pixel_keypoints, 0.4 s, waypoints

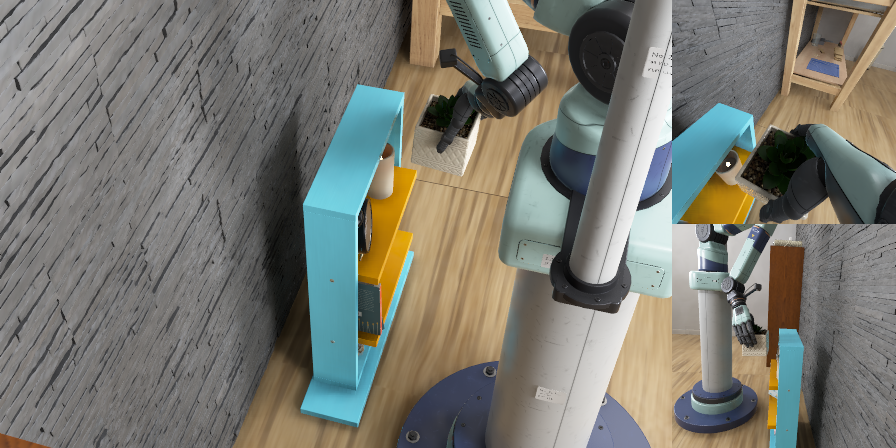R 194 -165 1617, -44 59 68, 27 -63 73, 96, tips 16 -6 124, 20 106 121, 3 105 125, -13 105 121, -29 104 102. Camera 1608, -2 -68 -73

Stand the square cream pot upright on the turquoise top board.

R623213466579315470592268465t494527501i499495502m502473499r501490502l502498501
